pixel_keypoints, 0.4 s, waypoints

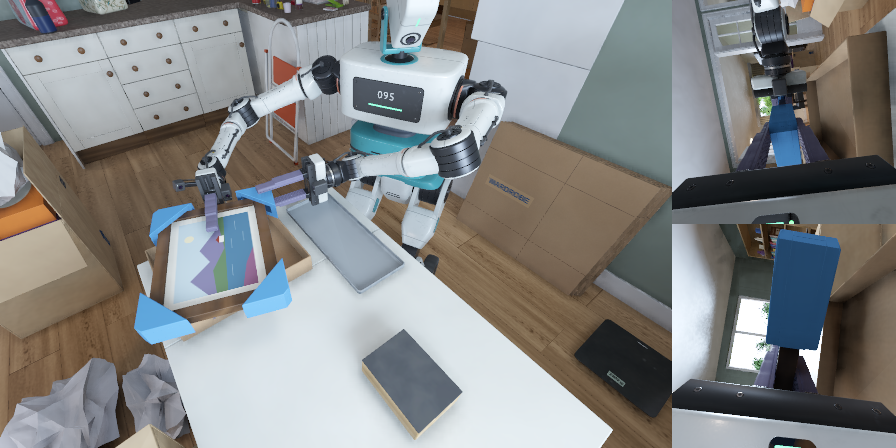R -275 16 739, 28 65 -70, 4 73 69, 20. L -182 -67 822, -89 34 -29, 4 71 70, 44. Base. Camera 675, -3 -71 -70

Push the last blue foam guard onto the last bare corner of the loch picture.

R377462500376503507380513488 L467443486425478482420452488 B500500500
